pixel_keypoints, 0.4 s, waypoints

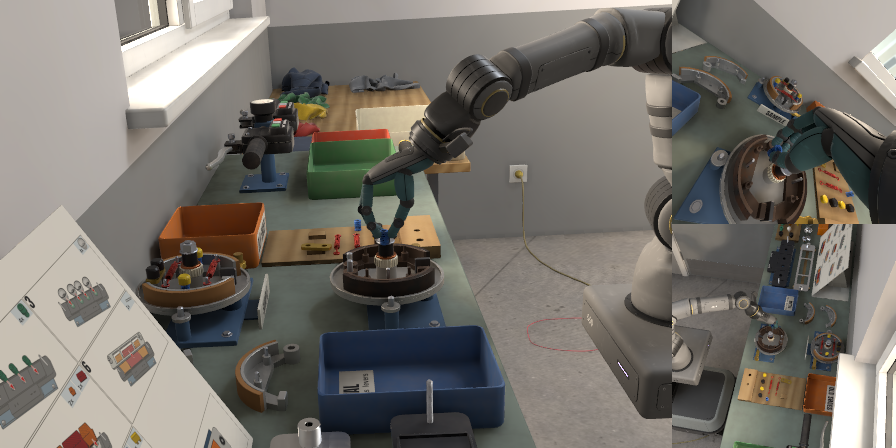R 65 7 977, -3 97 22, -96 -9 26, 5, tips 13 30 104, 20 48 105, 5 47 105. Base. Camera 463, -5 -94 -34

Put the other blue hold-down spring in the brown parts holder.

R531334591535460589522458587t500506498i499497499m500497499 B501500500
